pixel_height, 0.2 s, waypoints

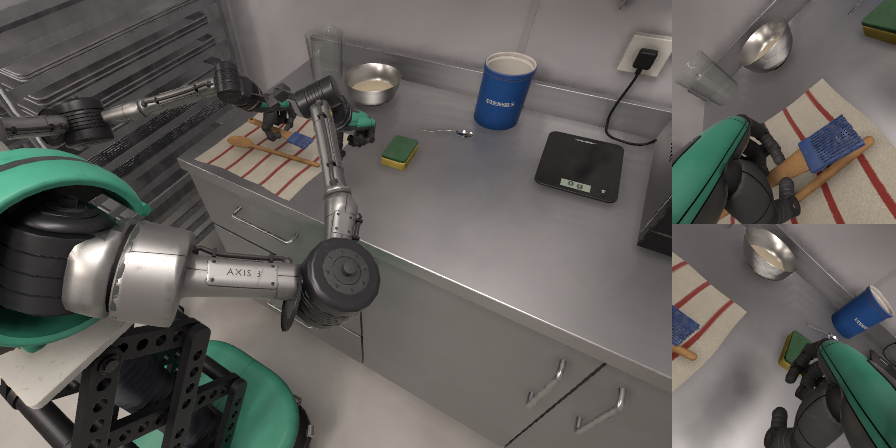R -8 530 674, 0 100 0, 54 0 84, 17, tips 17 24 106, 17 69 108, 6 43 74, -10 40 66, -21 39 59. L -177 573 814, 0 100 1, -58 1 -82, 7, tips 17 -31 107, 18 -61 108, 6 -45 63, -10 -43 56, -22 -42 51. Base. Camera 885, -5 75 66, 100 7 0

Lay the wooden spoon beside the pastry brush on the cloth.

R348151355500500500500t500500501i500499500m500500500r500500500l500500500 L281134312500500500493t500493497i501508497m500500500r500500500l501501501 B500501500
